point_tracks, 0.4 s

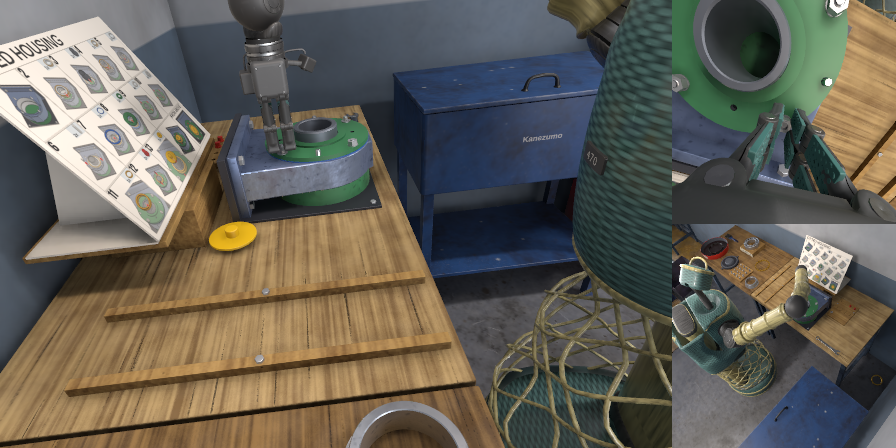R -104 -158 757, 9 83 55, 17 54 -83, 13. Base. Camera 1266, -9 -83 -55
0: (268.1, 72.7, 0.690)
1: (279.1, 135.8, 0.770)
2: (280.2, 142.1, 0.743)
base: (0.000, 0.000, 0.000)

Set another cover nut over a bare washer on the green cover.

0: (268.3, 74.4, 0.692)
1: (283.1, 137.6, 0.769)
2: (275.7, 143.4, 0.747)
